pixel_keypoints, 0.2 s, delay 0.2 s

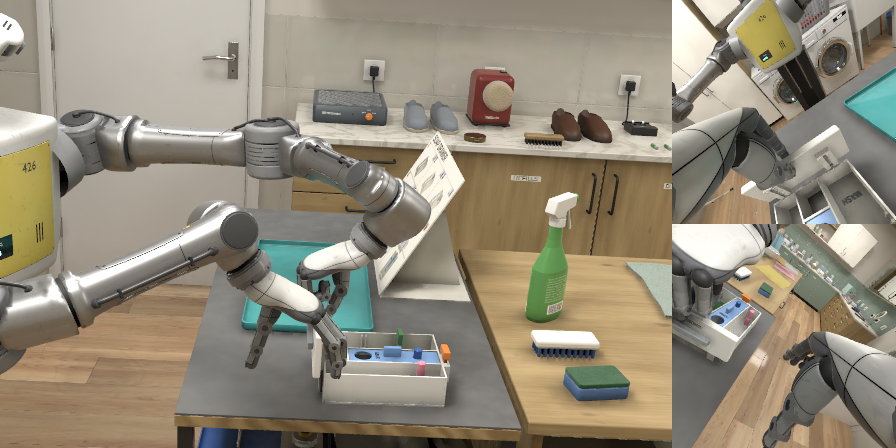R -62 200 1308, -4 94 33, 100 5 -2, 104, tips 9 -10 133, 25 112 135, 7 113 135, -11 113 131. L -31 151 1486, -12 93 35, 99 10 7, 1, tips 16 -38 134, 17 -61 136, 7 -49 68, -11 -47 60. Base. Camera 760, 6 -94 -33

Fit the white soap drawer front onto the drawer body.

R459589500415698500499705500t500500500i500500500r500500500 L488539501485639501476637501t500486496i502514495m500500500r500501500 B500500500
